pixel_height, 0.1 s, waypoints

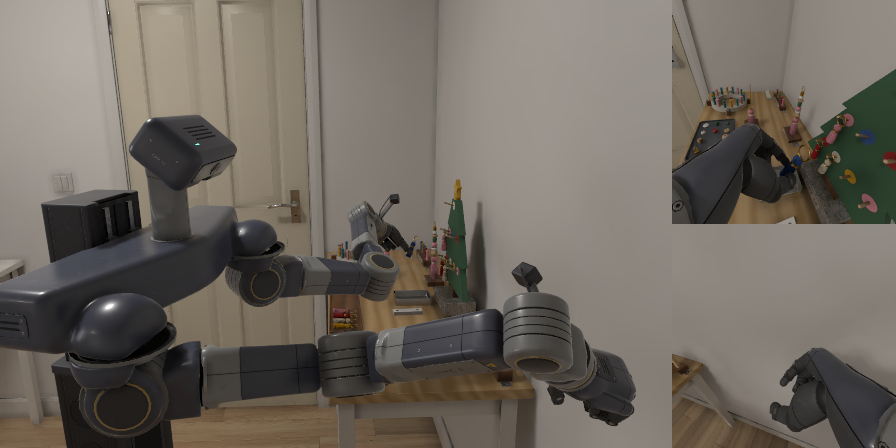R 315 400 619, 0 82 57, 100 -1 2, 14, tips 15 26 124, 15 67 126, 7 43 75, -10 41 66, -22 39 59. L 216 466 1548, 69 73 1, 2 -1 -100, 4, tips 16 -33 124, 16 -60 125, 7 -45 62, -10 -43 56, -22 -42 51. Base. Camera 664, -1 24 97, 100 2 0

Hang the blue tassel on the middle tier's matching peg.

R574396264500499502501t500500500i499500500m500500500r500500500l500500500 L422244213501499475496t501490498i501509497m500501501r500501500l501501501 B500499500
